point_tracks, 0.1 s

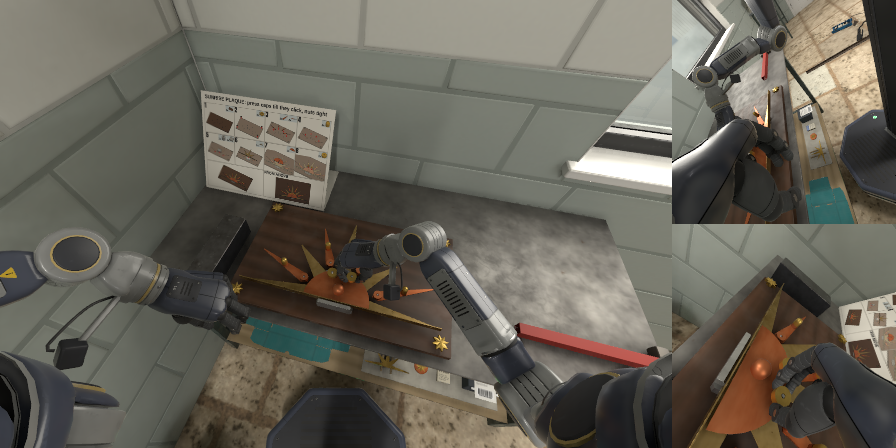R 41 133 689, -4 59 80, -94 -29 17, 15, tips 16 33 124, 25 61 126, 6 64 125, -10 41 63, -21 40 56. L -203 178 489, 4 61 79, -100 2 3, 32, tips 15 -23 124, 24 -70 126, 6 -71 125, -10 -40 66, -22 -39 60. Base. Head 0 53. Camera 683, 0 -60 -80
0: (356.1, 251.5, 0.592)
1: (358.1, 278.4, 0.686)
2: (344.8, 273.9, 0.692)
3: (0.016, 0.033, 0.124)
4: (0.025, 0.061, 0.126)
5: (0.006, 0.064, 0.125)
6: (-0.010, 0.041, 0.063)
7: (-0.021, 0.040, 0.056)
10: (189.9, 296.2, 0.394)
11: (206.2, 323.2, 0.490)
12: (235.1, 323.1, 0.488)
13: (0.015, -0.023, 0.124)
14: (0.024, -0.070, 0.126)
15: (0.006, -0.071, 0.125)
16: (-0.010, -0.040, 0.066)
17: (-0.022, -0.039, 0.060)
base: (0.000, 0.000, 0.000)
head: (0.001, 0.920)

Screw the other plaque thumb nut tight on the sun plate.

0: (356.3, 251.3, 0.592)
1: (355.5, 277.4, 0.687)
2: (347.8, 274.7, 0.690)
3: (0.019, 0.062, 0.112)
4: (0.021, 0.044, 0.119)
5: (0.005, 0.049, 0.119)
6: (-0.010, 0.041, 0.060)
7: (-0.020, 0.040, 0.055)
10: (190.2, 296.2, 0.394)
11: (206.3, 323.3, 0.489)
12: (235.3, 323.1, 0.488)
13: (0.016, -0.023, 0.124)
14: (0.024, -0.071, 0.126)
17: (-0.021, -0.039, 0.060)
